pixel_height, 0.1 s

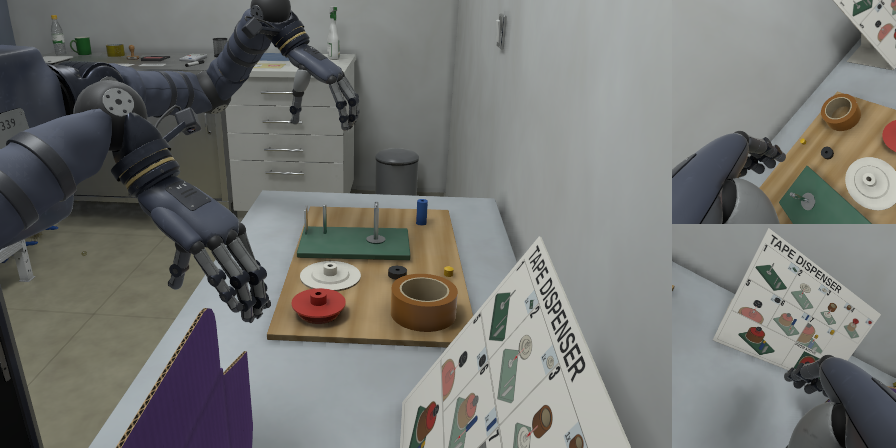R -139 338 591, 0 100 0, 90 0 -43, 96, tips 15 -12 123, 21 106 124, 4 106 125, -13 107 122, -28 104 102. L -31 263 1095, 0 100 0, -91 0 40, 91, tips 15 6 124, 21 -99 126, 4 -100 125, -12 -100 122, -28 -100 105. Base. Camera 556, 0 40 92, 100 1 0

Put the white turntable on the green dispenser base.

R216290218 L322140260500489500480t500487500i500512500m500512500r500512500l501510504 B500500500
